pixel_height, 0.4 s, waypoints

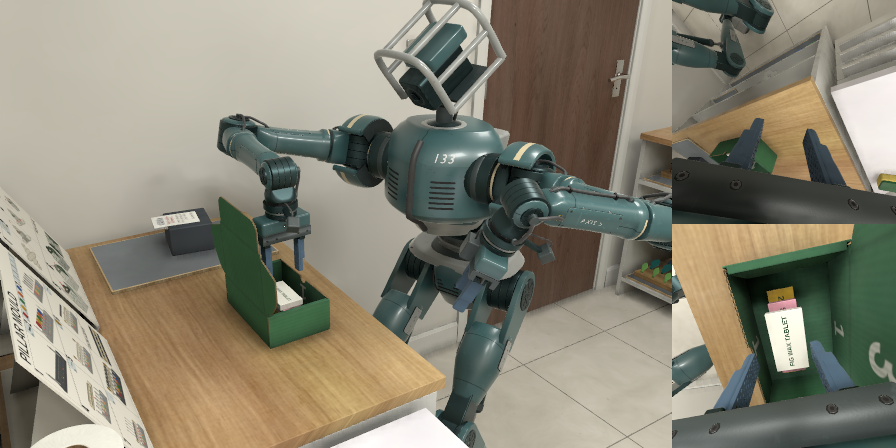R -117 600 1183, 0 100 0, -83 0 -56, 61. L 212 544 967, -36 90 25, -25 17 -95, 48. Base. Camera 709, -1 39 92, 100 1 0

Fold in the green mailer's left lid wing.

R290264121500470500500 L411296166502540537500 B500500500
